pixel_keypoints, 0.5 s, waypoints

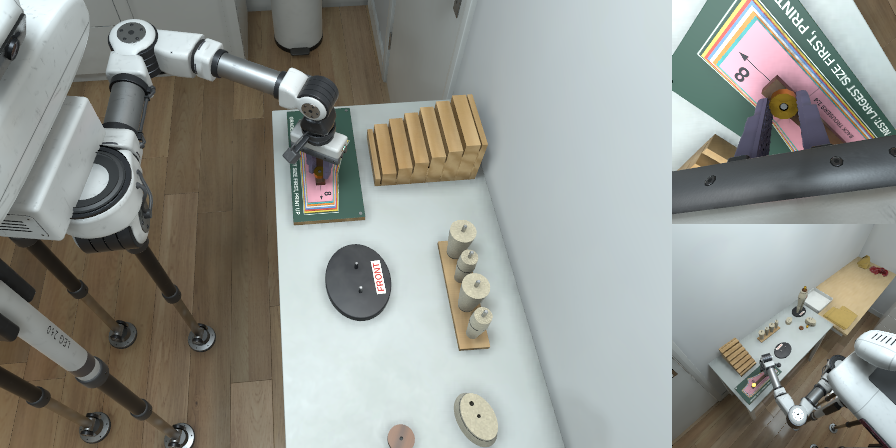R -36 -121 1191, -1 52 86, -90 -37 22, 25. Base. Camera 1010, 1 -52 -85

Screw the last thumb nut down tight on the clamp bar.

R482366500486422501479415499 B500500500
